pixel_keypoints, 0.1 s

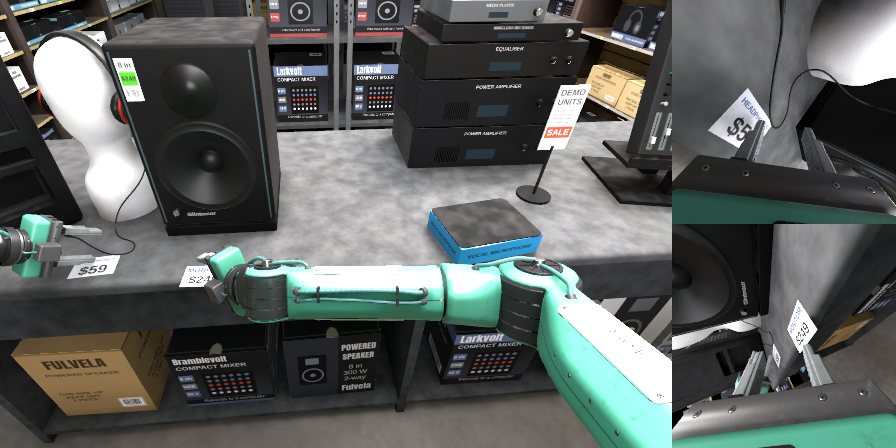R -239 91 702, -67 -5 74, 31 89 34, 50. L -522 45 779, 44 3 90, 29 -95 -10, 50. Camera 561, 0 -79 -61

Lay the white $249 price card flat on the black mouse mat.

R405589503367548501383593502 L188532500
